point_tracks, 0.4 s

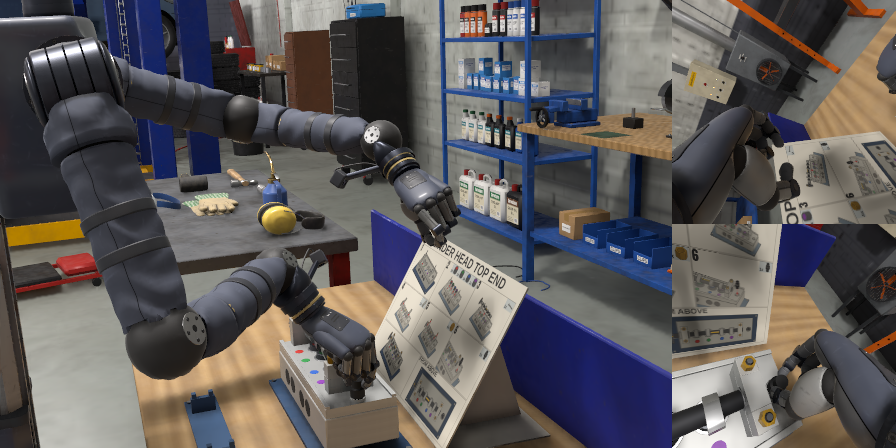R 33 250 1279, 14 91 38, 88 6 -46, 5, tips 15 33 123, 16 61 125, 7 45 62, -10 43 56, -22 41 51. L 170 40 1324, 43 89 12, -19 -4 98, 11, tips 17 -28 106, 17 -66 108, 6 -43 74, -9 -40 65, -21 -39 60. Base. Camera 1452, -5 -97 -23
0: (345.5, 314.2, 1.233)
1: (348.8, 378.1, 1.285)
2: (363.0, 380.4, 1.273)
3: (0.015, 0.033, 0.123)
4: (0.016, 0.061, 0.125)
5: (0.007, 0.045, 0.062)
6: (-0.010, 0.043, 0.056)
7: (-0.022, 0.041, 0.051)
10: (407.4, 181.6, 1.309)
11: (434.8, 246.2, 1.339)
12: (440.8, 247.5, 1.308)
13: (0.017, -0.028, 0.106)
14: (0.017, -0.066, 0.108)
15: (0.006, -0.043, 0.074)
16: (-0.009, -0.040, 0.065)
17: (-0.021, -0.039, 0.060)
base: (0.000, 0.000, 0.000)

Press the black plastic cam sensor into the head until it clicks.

0: (346.5, 323.9, 1.237)
1: (350.3, 387.5, 1.287)
2: (361.5, 389.5, 1.278)
3: (0.019, 0.063, 0.109)
4: (0.022, 0.031, 0.109)
5: (0.006, 0.045, 0.062)
6: (-0.010, 0.044, 0.056)
7: (-0.021, 0.041, 0.051)
10: (408.9, 182.3, 1.309)
11: (436.0, 246.8, 1.340)
12: (442.2, 248.2, 1.309)
13: (0.018, -0.028, 0.106)
15: (0.006, -0.043, 0.075)
16: (-0.010, -0.041, 0.065)
